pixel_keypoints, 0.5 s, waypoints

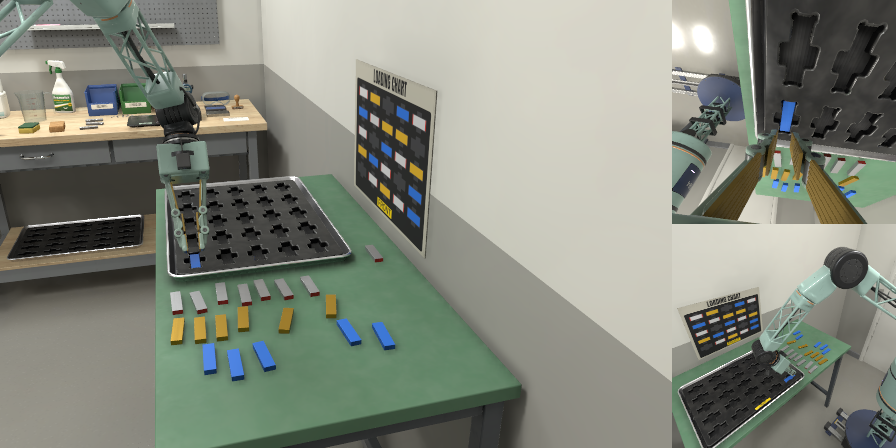R -346 43 1383, 16 97 -19, 96 -11 26, 26. Base. Camera 651, 0 -92 -39

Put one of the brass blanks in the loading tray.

R353491363348575360370572360
